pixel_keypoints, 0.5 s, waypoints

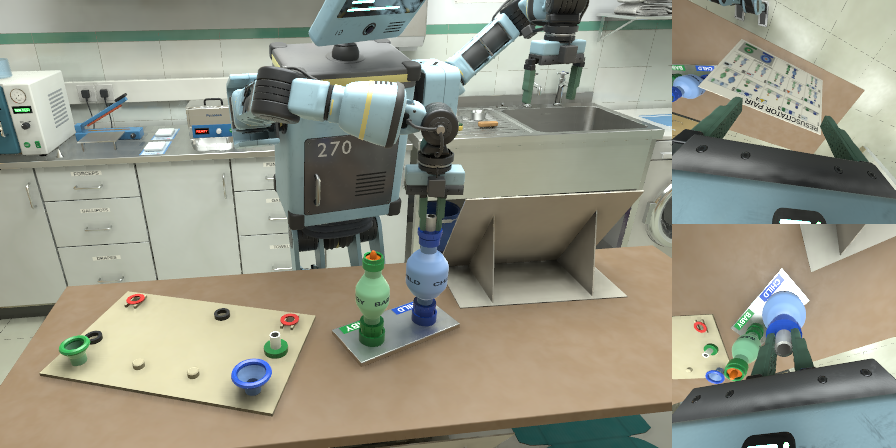R 194 -1 1025, 1 90 43, 100 1 -5, 21. L 491 -295 1146, 1 90 44, 95 -14 27, 110. Base. Camera 700, -1 -90 -43

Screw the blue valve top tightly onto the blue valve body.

R597417501583494515604504486 L720225499 B500500500
